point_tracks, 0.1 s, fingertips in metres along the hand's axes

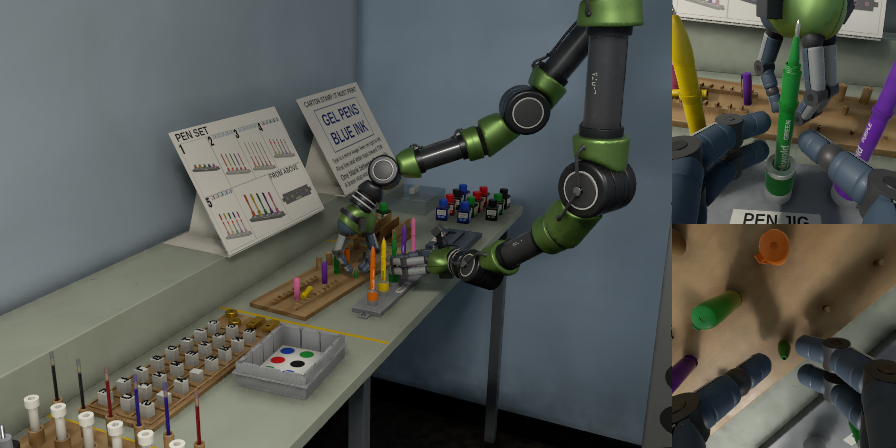R 48 101 1855, 1 95 30, 94 -10 31, 17, tips 0 -18 145, 12 17 147, -12 17 146. L 140 86 1795, -88 4 48, 45 -27 85, 19, tips 0 19 146, 12 -18 147, -12 -18 146. Base. Camera 1545, 0 -95 -30
0: (355.4, 217.3, 1.819)
1: (348.0, 266.4, 1.849)
2: (362.6, 264.5, 1.860)
3 thumb: (0.000, -0.018, 0.145)
4 index: (0.012, 0.017, 0.147)
5 middle: (-0.012, 0.017, 0.146)
10: (444.9, 259.2, 1.738)
11: (399.0, 257.5, 1.812)
12: (392.4, 262.8, 1.778)
13 thumb: (0.000, 0.019, 0.146)
14 index: (0.012, -0.018, 0.147)
15 middle: (-0.012, -0.018, 0.146)
base: (0.000, 0.000, 0.000)

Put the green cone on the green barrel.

0: (355.6, 221.4, 1.822)
1: (348.2, 270.4, 1.852)
2: (362.7, 268.5, 1.863)
3 thumb: (0.000, -0.017, 0.145)
5 middle: (-0.012, 0.016, 0.146)
10: (444.9, 259.2, 1.738)
11: (398.9, 257.5, 1.811)
12: (392.4, 262.8, 1.778)
